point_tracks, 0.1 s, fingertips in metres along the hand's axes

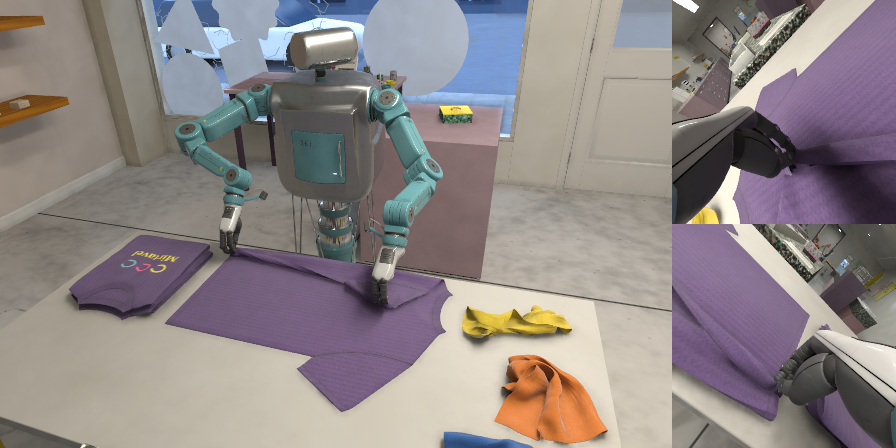R -319 77 1520, 4 88 48, -33 46 -82, 0, tips 9 45 121, 18 53 123, 4 59 125. L 121 191 1260, 4 88 48, 33 -47 82, 0, tips 17 -46 122, 23 -58 126, 3 -50 123. Base. Camera 1618, -4 -88 -48
0: (227.8, 213.7, 1.463)
1: (235.1, 245.9, 1.529)
2: (231.9, 249.1, 1.512)
3 thumb: (0.009, 0.045, 0.121)
4 index: (0.018, 0.053, 0.123)
5 middle: (0.004, 0.059, 0.125)
10: (381.5, 257.6, 1.202)
11: (382.2, 294.0, 1.268)
12: (380.2, 298.5, 1.252)
13 thumb: (0.017, -0.046, 0.122)
14 index: (0.023, -0.058, 0.126)
15 middle: (0.003, -0.050, 0.123)
base: (0.000, 0.000, 0.000)

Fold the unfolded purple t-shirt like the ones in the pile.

0: (227.8, 214.6, 1.463)
1: (235.1, 246.8, 1.528)
2: (231.9, 250.0, 1.512)
3 thumb: (0.019, 0.070, 0.108)
4 index: (0.020, 0.037, 0.115)
5 middle: (0.005, 0.046, 0.120)
10: (381.4, 260.3, 1.203)
11: (382.1, 296.5, 1.269)
12: (380.1, 301.2, 1.252)
13 thumb: (0.019, -0.072, 0.107)
14 index: (0.019, -0.034, 0.115)
15 middle: (0.004, -0.044, 0.119)
